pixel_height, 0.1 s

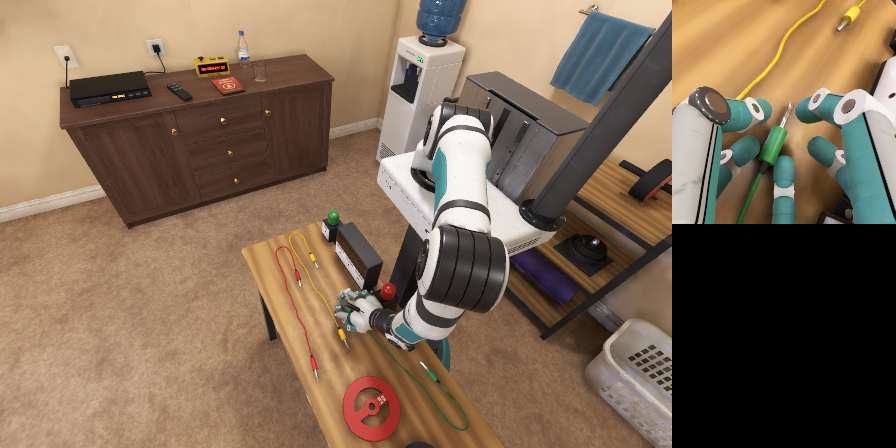R 92 898 486, -47 64 60, 87 23 44, 42, tips 0 -29 147, 27 -9 147, 17 23 146, -17 23 147, -27 -9 147. Base. Camera 931, 5 73 68, 100 -6 0

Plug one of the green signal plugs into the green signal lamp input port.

R346305028500500500493t500505500i495502500m498496500r503496500l505502500
